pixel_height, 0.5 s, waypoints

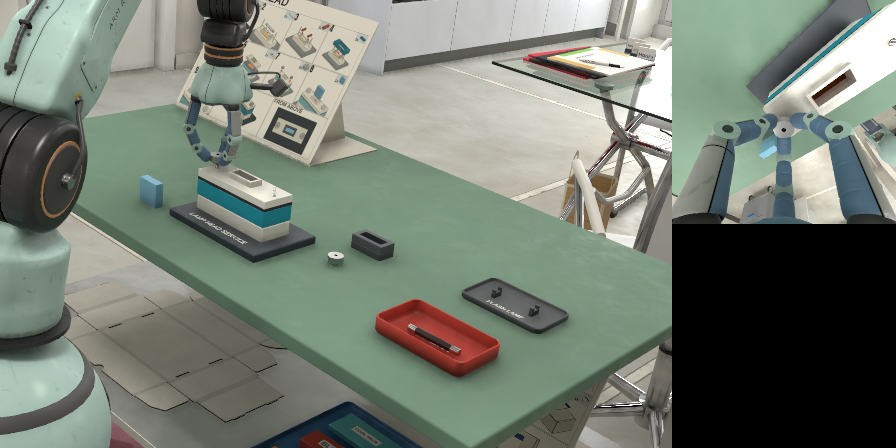R -132 541 1486, 0 100 1, -42 1 -91, 19, tips 0 -17 146, 16 8 147, -15 9 147. Base. Camera 629, 4 40 92, 99 -10 0

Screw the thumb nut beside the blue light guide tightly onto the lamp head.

R217156082500500500485t500508496i490493494m511493495 B500500500
